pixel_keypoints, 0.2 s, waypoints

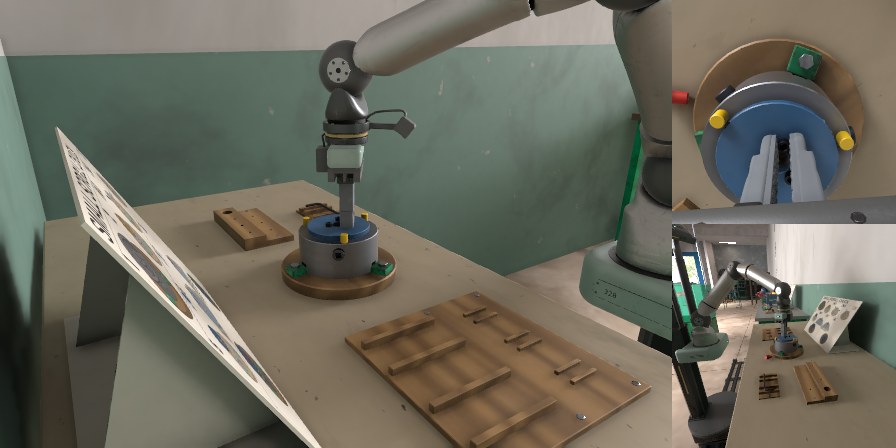R 18 -9 744, 2 94 34, -9 34 -93, 9. Camera 348, -2 -94 -35

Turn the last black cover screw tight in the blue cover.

R510377500511486495510494506
